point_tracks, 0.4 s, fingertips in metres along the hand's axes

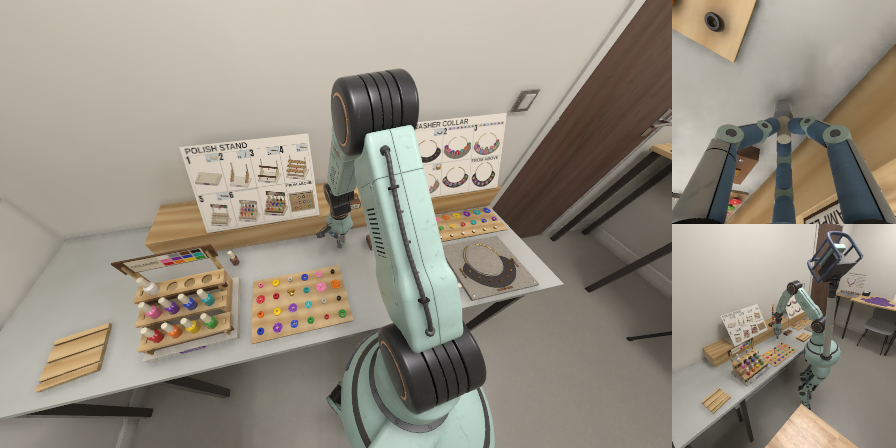R 16 49 868, 3 56 83, -24 -80 55, 12, tips 0 -14 146, 12 7 146, -13 7 146. Base. Head -43 49. Camera 1557, 0 -66 -75
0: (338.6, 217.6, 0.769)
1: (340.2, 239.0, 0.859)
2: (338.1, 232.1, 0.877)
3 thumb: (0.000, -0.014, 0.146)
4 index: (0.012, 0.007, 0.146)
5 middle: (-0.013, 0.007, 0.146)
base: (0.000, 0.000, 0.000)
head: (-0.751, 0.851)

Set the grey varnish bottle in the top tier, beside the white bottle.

0: (325.6, 212.9, 0.702)
1: (328.4, 235.3, 0.796)
2: (327.2, 230.7, 0.807)
3 thumb: (0.000, -0.008, 0.144)
4 index: (0.005, 0.003, 0.142)
5 middle: (-0.005, 0.003, 0.142)
head: (-0.749, 0.851)
